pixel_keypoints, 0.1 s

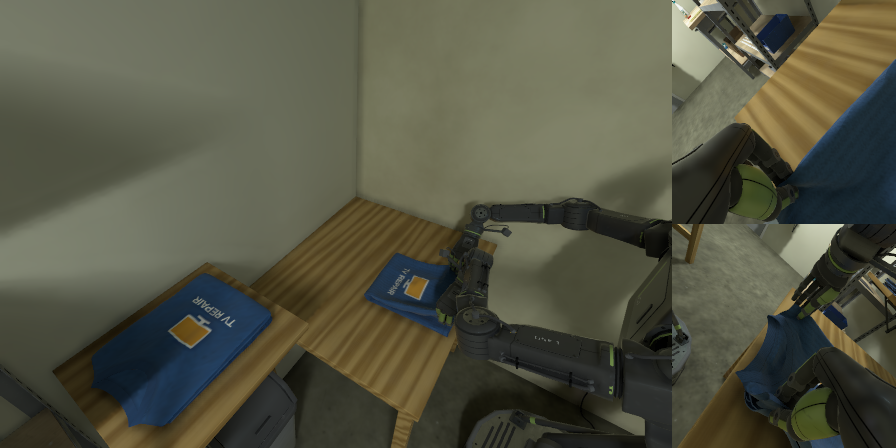R 467 178 1190, -3 84 55, -56 44 -70, 1, tips 15 36 126, 21 52 126, 4 53 126, -13 48 122, -28 49 109. L 345 298 1036, 7 76 65, 75 -47 46, 0, tips 15 -37 124, 20 -52 126, 4 -51 125, -12 -47 122, -27 -49 110. Base. Camera 1745, -2 -80 -60

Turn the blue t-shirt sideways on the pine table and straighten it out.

R633535504625572500625574507t504535483i498480491m501490495r500500500l500500500 L611604504609635505603643501t503470486i499521491m501508496r500499500l500500500 B500500500
